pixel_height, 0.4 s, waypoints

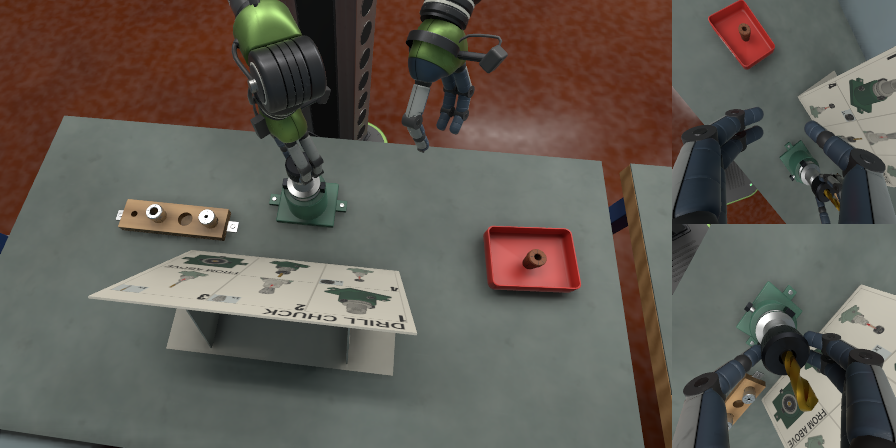R -84 602 360, 13 98 -17, 60 -21 -77, 43, tips 0 -31 145, 12 29 146, -12 29 146. L 131 488 344, 12 90 -43, -70 -23 -67, 45, tips 0 32 145, 12 -30 146, -12 -30 146. Base. Camera 762, -3 93 38, 100 3 0

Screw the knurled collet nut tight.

R300163160501615499485t500513497i500492498m500492498 L436130273501501499499t500500500i500500500m500500500 B500500500
